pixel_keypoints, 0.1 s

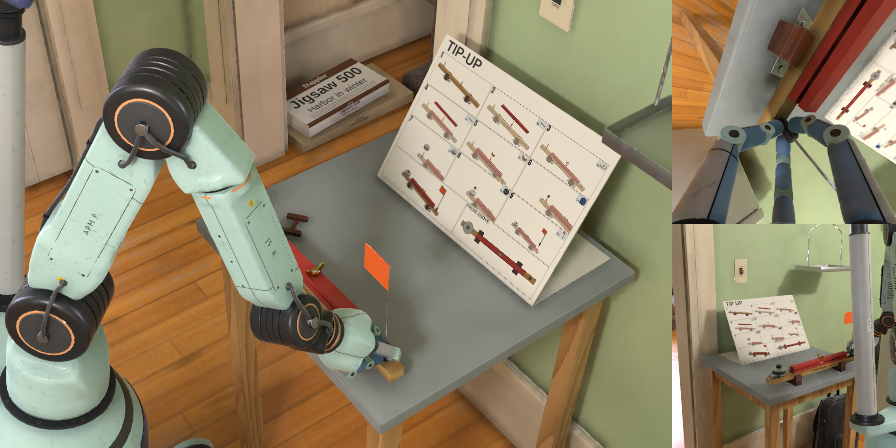R 68 196 1560, 54 28 80, 61 -78 -14, 10, tips 0 -10 145, 13 7 146, -13 6 146. Base. Camera 1274, 0 -73 -68

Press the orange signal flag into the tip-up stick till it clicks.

R502669501539699501548684502t500509495i477492486m523491486
